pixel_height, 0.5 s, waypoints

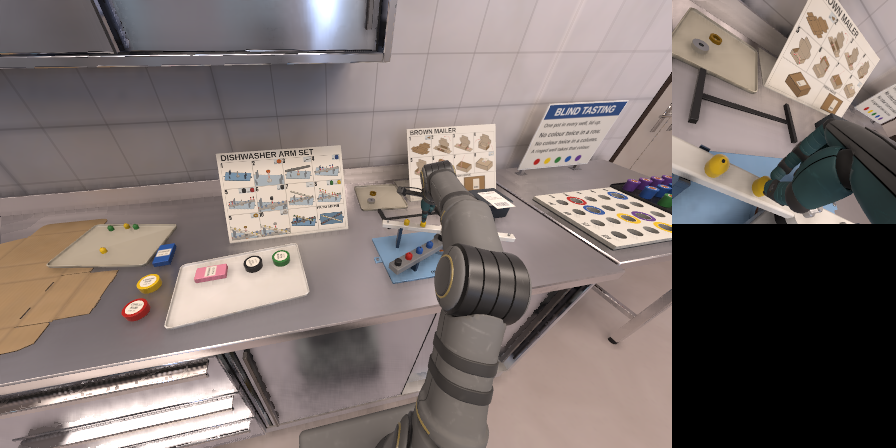R 273 439 607, 0 100 0, 49 0 87, 0, tips 13 32 104, 14 46 105, 6 37 62. Base. Camera 564, 0 61 80, 100 0 0

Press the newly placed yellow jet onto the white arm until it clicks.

R423221111t501505499i501494498m500500498
